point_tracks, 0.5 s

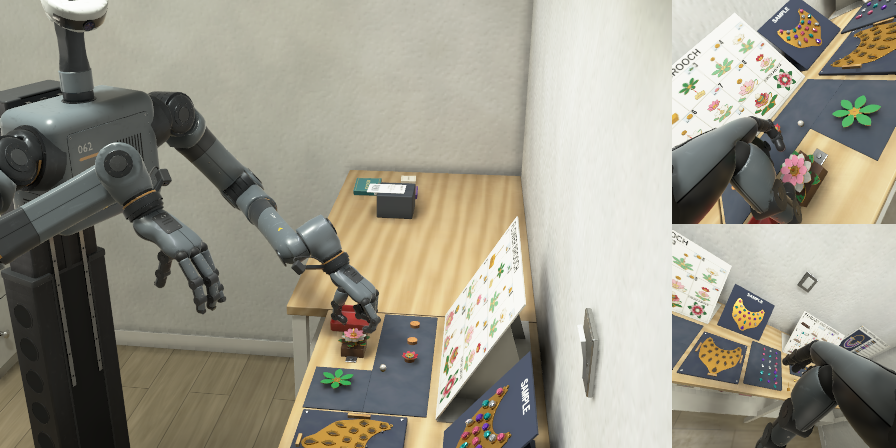R -240 105 1358, 2 92 38, 84 19 -51, 96, tips 17 -13 122, 29 106 123, 6 107 125, -18 107 121. L 45 227 1847, 1 92 39, -86 -19 47, 28, tips 17 -16 107, 27 -77 109, 6 -43 75, -13 -40 67. Base. Camera 967, -2 -92 -38
0: (179.7, 219.2, 1.312)
1: (159.9, 279.8, 1.388)
2: (213.7, 296.7, 1.329)
3: (0.017, -0.013, 0.122)
4: (0.029, 0.106, 0.123)
5: (0.006, 0.107, 0.125)
6: (-0.018, 0.107, 0.121)
10: (355.2, 277.5, 1.801)
11: (345.9, 323.8, 1.859)
12: (364.8, 329.2, 1.836)
13: (0.017, -0.016, 0.107)
14: (0.027, -0.077, 0.109)
15: (0.006, -0.043, 0.075)
16: (-0.013, -0.040, 0.067)
base: (0.000, 0.000, 0.000)

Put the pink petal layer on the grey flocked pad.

0: (180.0, 219.5, 1.312)
1: (160.2, 280.1, 1.388)
2: (214.0, 297.0, 1.329)
10: (354.9, 284.1, 1.806)
11: (346.0, 330.0, 1.864)
12: (363.9, 335.3, 1.842)
13: (0.017, -0.019, 0.107)
14: (0.027, -0.074, 0.109)
